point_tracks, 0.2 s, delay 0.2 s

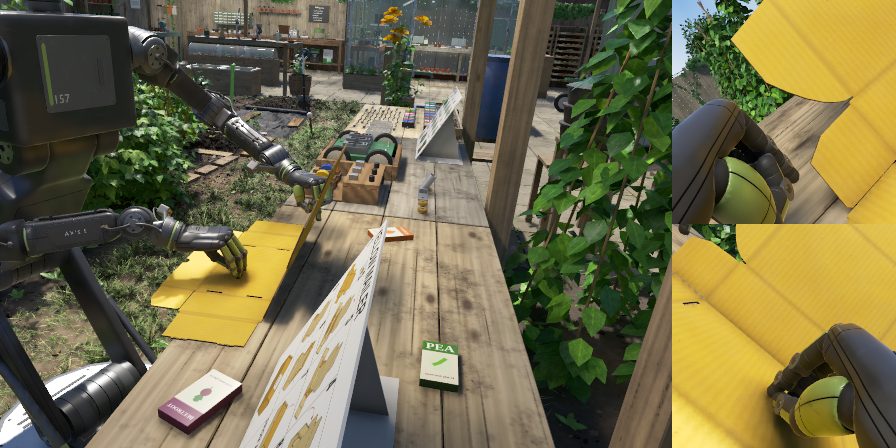R -209 95 1086, 49 79 36, 86 -49 -11, 0, tips 14 49 122, 21 55 126, 4 49 124, -12 47 122, -28 49 110. L -44 -19 1278, 30 95 -11, -70 30 65, 0, tips 21 -44 80, 17 -47 124, 6 -44 74, -10 -40 66, -23 -39 60. Base. Camera 514, 5 -93 -37
0: (203.6, 223.1, 1.043)
1: (232.8, 270.0, 1.087)
2: (240.8, 265.4, 1.085)
3: (0.014, 0.049, 0.122)
4: (0.021, 0.055, 0.126)
5: (0.004, 0.049, 0.124)
6: (-0.012, 0.047, 0.122)
7: (-0.028, 0.049, 0.110)
10: (303.1, 170.5, 1.291)
11: (314.5, 216.7, 1.285)
12: (319.9, 214.2, 1.272)
13: (0.021, -0.044, 0.080)
14: (0.017, -0.047, 0.124)
15: (0.006, -0.044, 0.074)
16: (-0.010, -0.040, 0.066)
17: (-0.023, -0.039, 0.060)
base: (0.000, 0.000, 0.000)

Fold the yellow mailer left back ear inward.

0: (204.1, 229.4, 1.047)
1: (231.9, 276.3, 1.093)
2: (239.9, 272.0, 1.090)
3: (0.016, 0.049, 0.122)
4: (0.020, 0.048, 0.124)
5: (0.004, 0.047, 0.124)
10: (304.1, 171.3, 1.291)
11: (315.4, 217.5, 1.285)
12: (320.9, 215.0, 1.271)
13: (0.021, -0.045, 0.080)
17: (-0.022, -0.038, 0.061)
